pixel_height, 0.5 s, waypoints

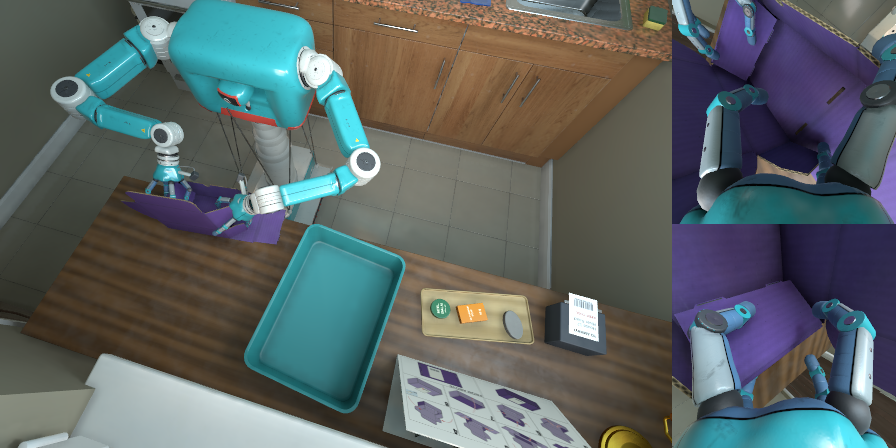R -529 923 497, -17 73 -67, -82 -48 -32, 80, tips 0 -47 123, 47 0 123, 0 47 123, -47 0 123. L -337 921 460, -75 65 15, 30 13 94, 126, tips 0 93 107, 31 0 123, 0 -81 119, -76 0 122. Base. Camera 991, 1 91 41, 100 -1 0

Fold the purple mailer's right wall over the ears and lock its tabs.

R175201039534500492502t500499500i500500500m500500500r500500500 L227211062502501501500t500500499i500500500m500501501r481500488 B500500500
